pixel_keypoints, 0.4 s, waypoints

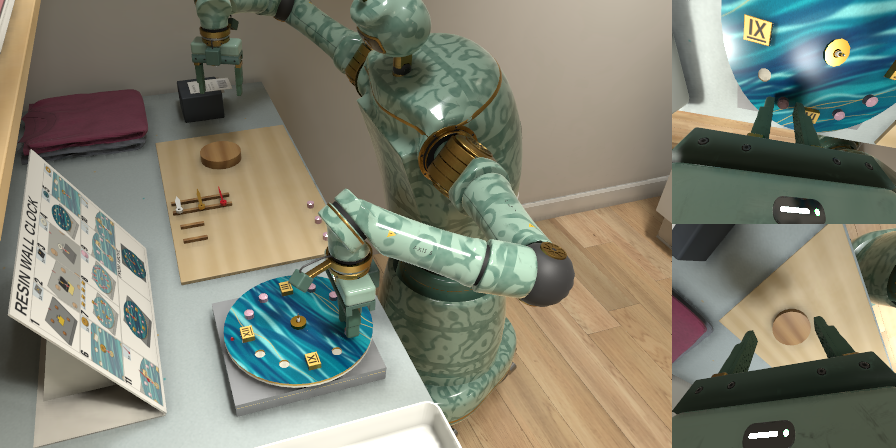R -280 -329 1523, -2 80 60, 100 7 -7, 80. L 21 160 1024, 1 79 61, -31 -58 75, 27. Base. Camera 820, 1 -80 -60

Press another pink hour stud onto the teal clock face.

R380226500 L504499533499568531510598529 B500500500
